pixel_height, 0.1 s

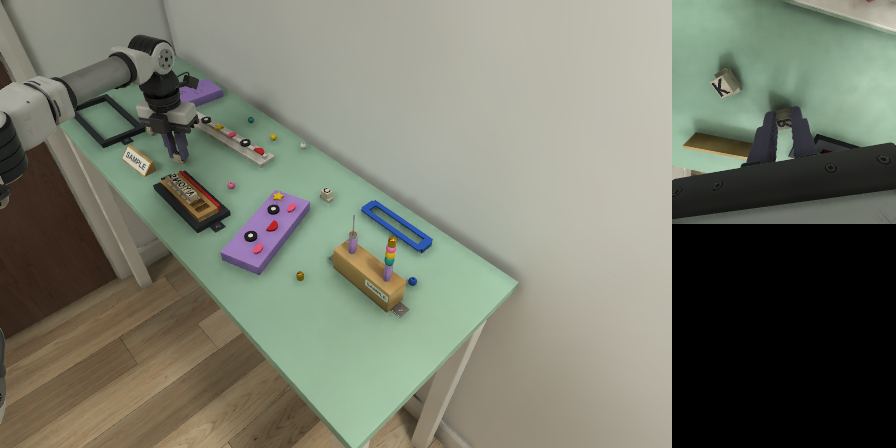R -345 606 821, -1 100 0, 97 0 -24, 17. Base. Camera 629, 1 71 70, 100 -1 0

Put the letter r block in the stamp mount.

R177148033500500500483
